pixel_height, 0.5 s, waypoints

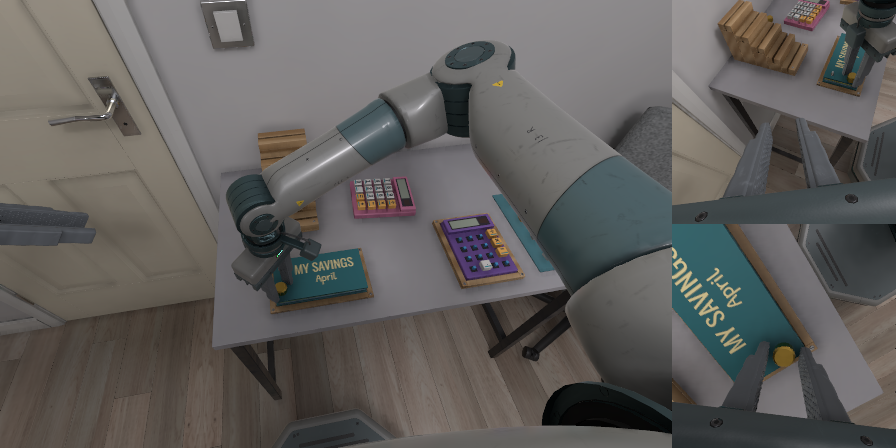R -114 613 302, 0 100 0, -53 0 -85, 36. L -403 414 307, 54 71 45, 64 0 -77, 30. Base. Head -10 53. Camera 658, 0 80 61, 100 0 0

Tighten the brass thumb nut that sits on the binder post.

R279286045500538500464 L080227245 B500500500
